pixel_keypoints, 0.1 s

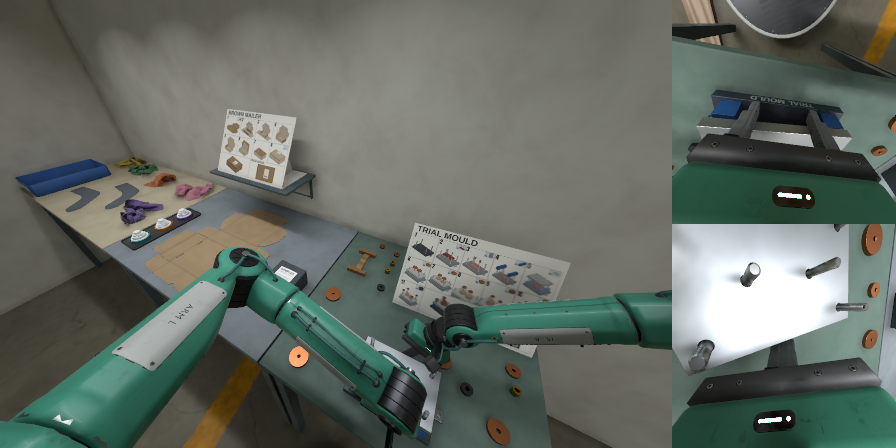R 185 366 629, -48 66 58, -77 -63 8, 0. L 112 440 524, 2 71 71, -87 -33 36, 70. Base. Camera 718, 0 -81 -59

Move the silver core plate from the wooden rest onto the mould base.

R594674491566701488561694488 L555763510529753513568791508 B500500500
